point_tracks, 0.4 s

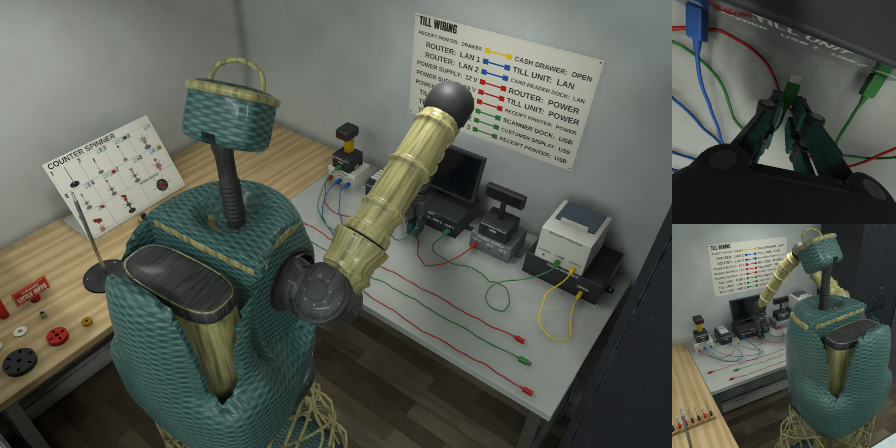R 273 13 1926, 5 73 68, 78 40 -49, 15. Base. Camera 1314, -3 -76 -65
0: (416.3, 200.4, 1.845)
1: (410.3, 224.9, 1.935)
2: (418.8, 228.9, 1.918)
base: (0.000, 0.000, 0.000)

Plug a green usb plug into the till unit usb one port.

0: (417.2, 197.6, 1.858)
1: (412.1, 222.5, 1.946)
2: (418.8, 225.6, 1.933)
